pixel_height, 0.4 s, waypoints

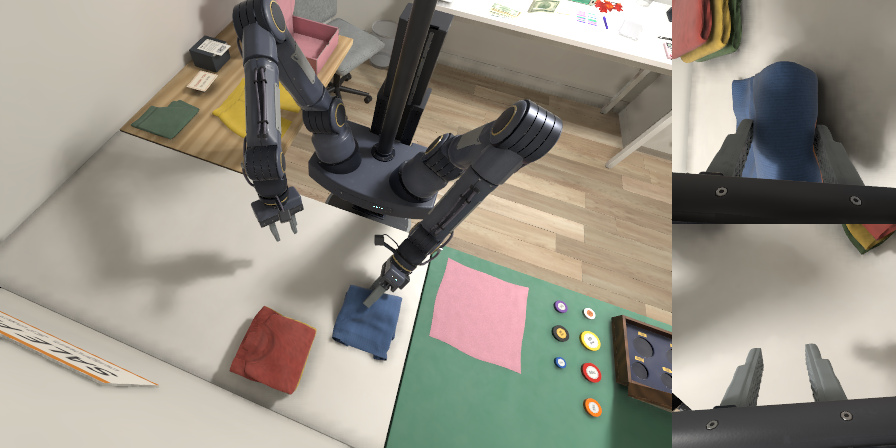R -92 716 368, 12 97 -21, -87 0 -49, 38. L 141 823 231, -56 67 -49, 25 70 66, 54. Base. Camera 864, 5 87 48, 100 -6 0

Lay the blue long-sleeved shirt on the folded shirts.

R284231149500500500500 L370294035500500500480 B500500500
